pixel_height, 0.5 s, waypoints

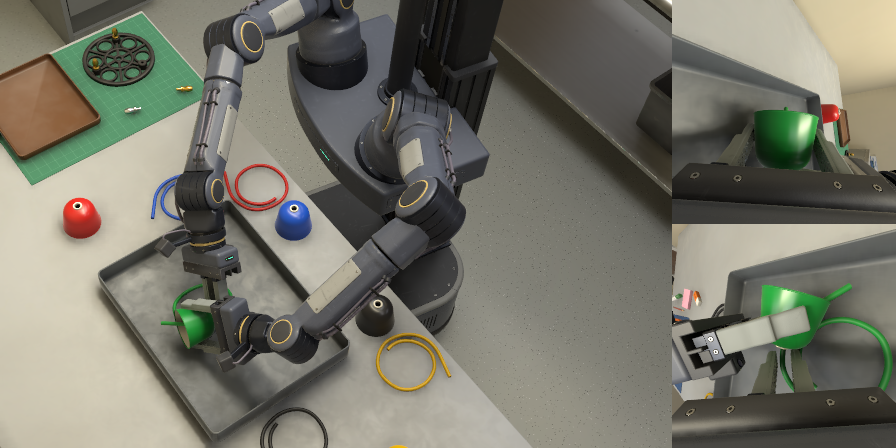R -117 1567 866, 17 74 -65, -67 57 48, 16. L -159 1567 835, -79 49 36, -22 -79 57, 69. Camera 1630, 5 83 56, 100 -6 0

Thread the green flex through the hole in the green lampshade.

R173284080490540471510 L193323064500500500490
